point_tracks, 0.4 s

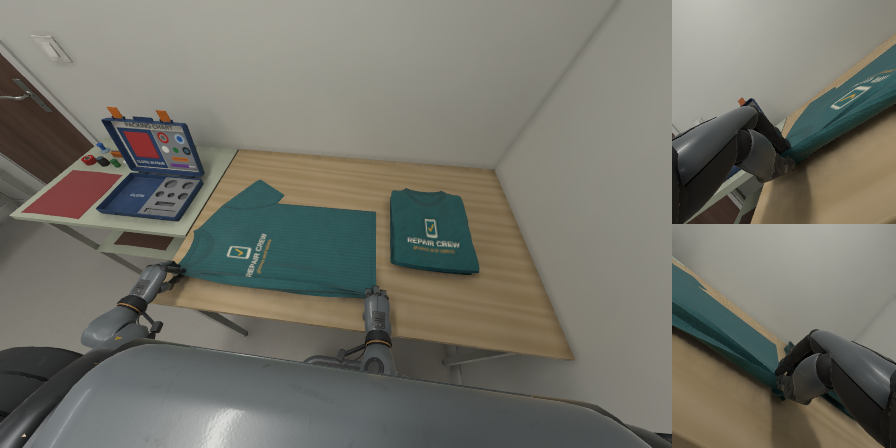R 104 226 687, 8 -1 100, 10 -99 -1, 0, tips 18 45 120, 24 58 125, 6 56 125, -13 51 121. L -513 159 735, 7 -1 100, -10 99 2, 1, tips 16 -35 124, 24 -52 125, 6 -53 126, -13 -49 121. Base. Head 7 54. Camera 1520, 0 -58 -81
0: (372.4, 312.6, 0.568)
1: (368.6, 300.0, 0.687)
2: (369.3, 293.5, 0.687)
3: (0.018, 0.045, 0.120)
4: (0.024, 0.058, 0.125)
5: (0.006, 0.056, 0.125)
6: (-0.013, 0.051, 0.121)
10: (145.0, 281.5, 0.615)
11: (178.3, 274.8, 0.735)
12: (178.9, 268.3, 0.734)
13: (0.016, -0.035, 0.124)
14: (0.024, -0.052, 0.125)
15: (0.006, -0.053, 0.126)
16: (-0.013, -0.049, 0.121)
base: (0.000, 0.000, 0.000)
head: (0.122, 0.950)

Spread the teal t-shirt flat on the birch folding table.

0: (372.9, 312.0, 0.567)
1: (368.0, 306.6, 0.686)
2: (370.1, 287.7, 0.687)
3: (0.017, 0.019, 0.123)
4: (0.026, 0.074, 0.124)
5: (0.006, 0.073, 0.124)
6: (-0.015, 0.070, 0.121)
10: (144.9, 280.6, 0.614)
11: (177.4, 280.6, 0.734)
12: (179.3, 262.8, 0.734)
13: (0.017, -0.018, 0.123)
14: (0.026, -0.075, 0.124)
15: (0.006, -0.074, 0.124)
16: (-0.015, -0.070, 0.121)
